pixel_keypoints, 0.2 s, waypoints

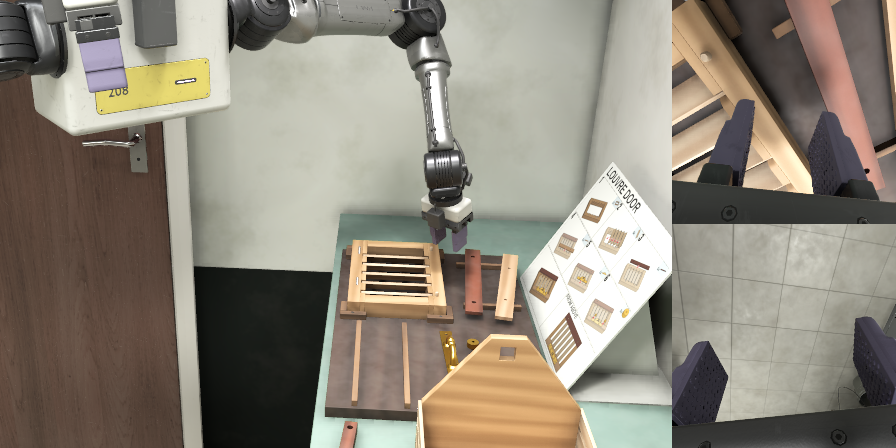R -248 -164 887, 11 94 33, 28 29 -91, 94. L 241 33 1753, 15 82 55, 73 28 -62, 42. Base. Camera 840, 2 -92 -40

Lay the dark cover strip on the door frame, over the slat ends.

R247120500 L622450498635529498608520492 B500500500
